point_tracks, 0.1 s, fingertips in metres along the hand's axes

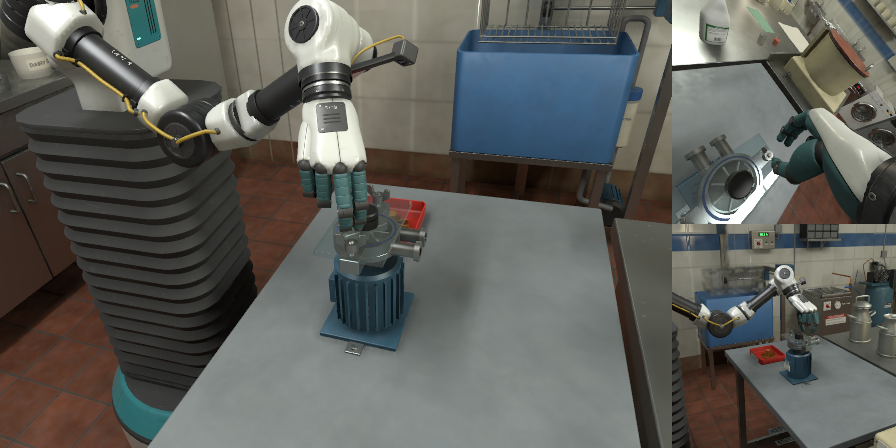R 16 -14 624, 6 85 53, 8 52 -85, 26, tips 15 27 124, 23 68 125, 7 68 125, -10 40 66, -21 39 59. Base. Camera 552, -6 -84 -53
0: (343.3, 119.9, 0.560)
1: (346.2, 202.5, 0.643)
2: (350.0, 221.2, 0.604)
3 thumb: (0.015, 0.027, 0.124)
4 index: (0.023, 0.068, 0.125)
5 middle: (0.007, 0.068, 0.125)
6 ring: (-0.010, 0.040, 0.066)
7 little: (-0.021, 0.039, 0.059)
base: (0.000, 0.000, 0.000)

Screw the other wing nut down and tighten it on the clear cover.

0: (343.3, 118.5, 0.559)
1: (344.2, 205.5, 0.633)
2: (352.1, 215.4, 0.612)
3 thumb: (0.016, 0.036, 0.122)
4 index: (0.023, 0.063, 0.123)
5 middle: (0.006, 0.063, 0.123)
6 ring: (-0.010, 0.040, 0.064)
7 little: (-0.021, 0.039, 0.058)
